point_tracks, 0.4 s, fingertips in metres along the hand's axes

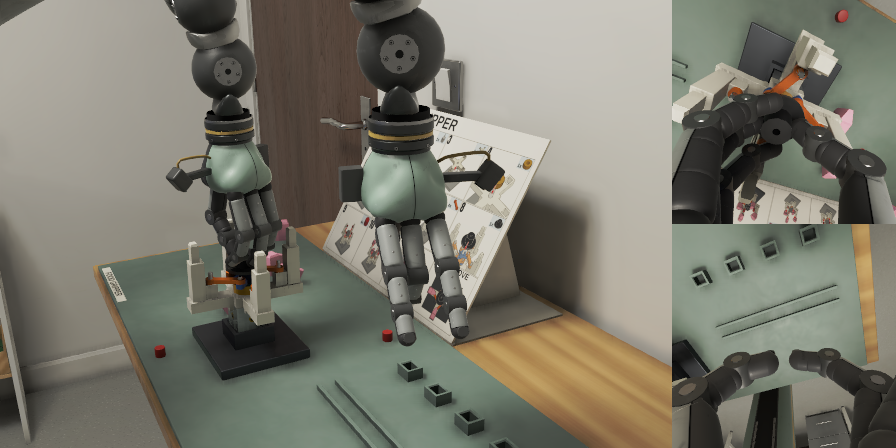R 64 69 714, 3 95 32, 18 31 -93, 8, tips 0 -13 129, 23 103 129, 0 12 131, -23 101 130. L -124 35 947, 4 95 32, -71 -20 68, 20, tips 0 14 142, 23 -10 143, 0 -24 147, -23 -7 143. Base. Camera 479, -4 -95 -32
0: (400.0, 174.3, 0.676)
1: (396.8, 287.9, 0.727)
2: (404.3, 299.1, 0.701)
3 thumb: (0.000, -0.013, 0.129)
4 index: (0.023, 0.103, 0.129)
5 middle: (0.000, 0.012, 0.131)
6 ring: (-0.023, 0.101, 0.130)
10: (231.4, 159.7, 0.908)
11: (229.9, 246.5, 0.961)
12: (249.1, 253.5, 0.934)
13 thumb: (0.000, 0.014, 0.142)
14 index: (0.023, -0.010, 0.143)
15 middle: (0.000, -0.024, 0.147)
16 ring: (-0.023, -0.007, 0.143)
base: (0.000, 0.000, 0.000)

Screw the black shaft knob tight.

0: (400.0, 174.8, 0.676)
1: (396.7, 288.3, 0.727)
2: (404.3, 299.7, 0.701)
6 ring: (-0.023, 0.103, 0.130)
10: (233.1, 159.2, 0.909)
11: (243.3, 246.1, 0.959)
12: (238.3, 253.0, 0.935)
13 thumb: (0.000, 0.007, 0.140)
15 middle: (0.000, -0.010, 0.143)
16 ring: (-0.023, -0.008, 0.144)
